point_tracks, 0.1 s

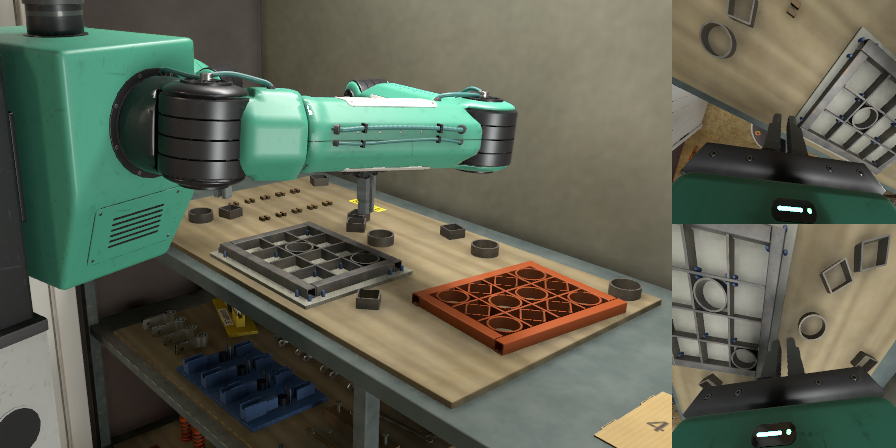R 57 -33 1500, -1 95 32, 49 -27 83, 9. L -221 -64 1528, -1 94 34, 87 17 -47, 9. Base. Camera 1422, 1 -94 -33
0: (366.5, 144.6, 1.462)
1: (361.3, 207.8, 1.488)
2: (368.4, 203.9, 1.512)
10: (219.4, 130.0, 1.487)
11: (228.0, 191.4, 1.521)
12: (215.9, 189.1, 1.534)
base: (0.000, 0.000, 0.000)

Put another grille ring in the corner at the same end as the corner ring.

0: (366.7, 144.7, 1.462)
1: (361.4, 207.8, 1.488)
2: (368.6, 203.9, 1.512)
10: (219.5, 130.1, 1.487)
11: (228.1, 191.4, 1.521)
12: (216.0, 189.1, 1.534)
base: (0.000, -0.001, 0.042)
